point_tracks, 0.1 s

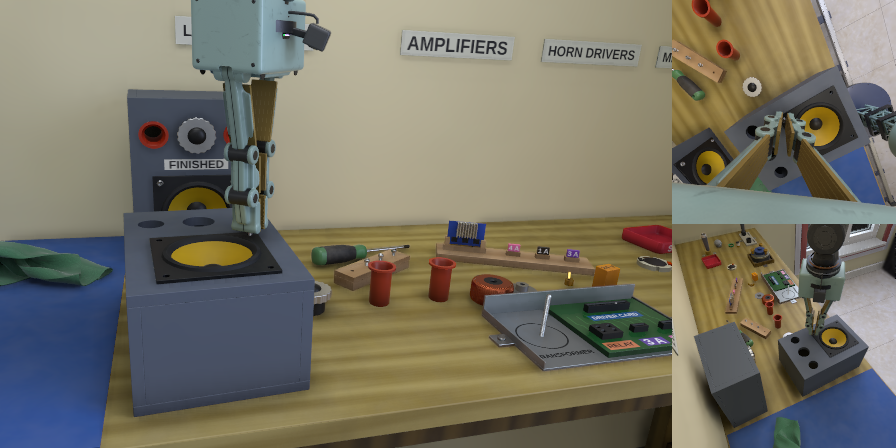R -102 -15 688, -5 95 31, -32 28 -91, 7. Camera 369, 5 -95 -31
0: (250.1, 108.3, 0.651)
1: (254.3, 207.3, 0.701)
2: (244.0, 213.3, 0.676)

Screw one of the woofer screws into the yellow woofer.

0: (250.1, 112.1, 0.652)
1: (253.9, 210.9, 0.701)
2: (244.4, 216.5, 0.678)
